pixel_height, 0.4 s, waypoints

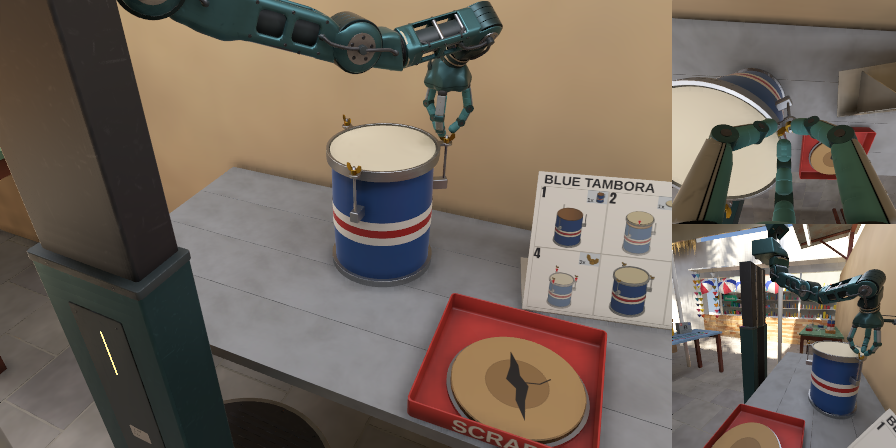R 219 493 1115, 0 100 0, 59 0 -81, 20, tips 0 -18 152, 16 9 152, -16 9 152. Base. Camera 831, -2 55 83, 100 4 0

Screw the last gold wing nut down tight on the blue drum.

R443131326500496500499t500499501i500500501m499500501 B500500500
